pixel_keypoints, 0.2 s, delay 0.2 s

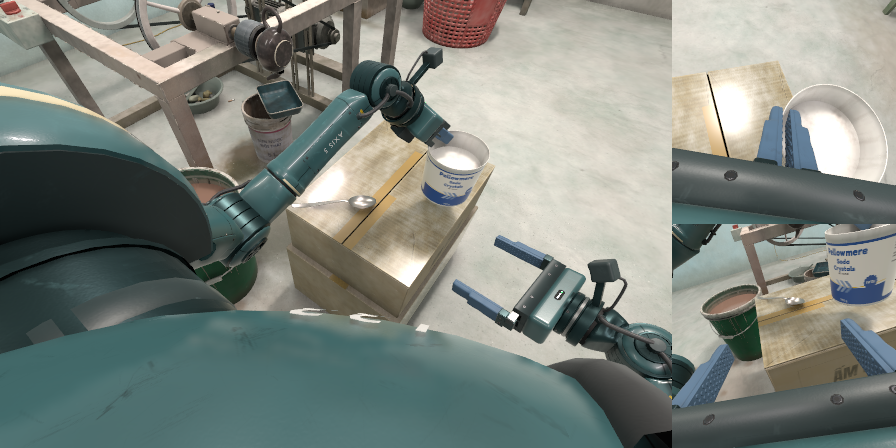R 232 65 527, -66 -45 60, 73 -54 41, 110. L 208 -172 643, 71 18 68, 38 71 -59, 5. Camera 962, 0 -60 -80

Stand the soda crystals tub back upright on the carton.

R726627500 L583306593613340597606335589
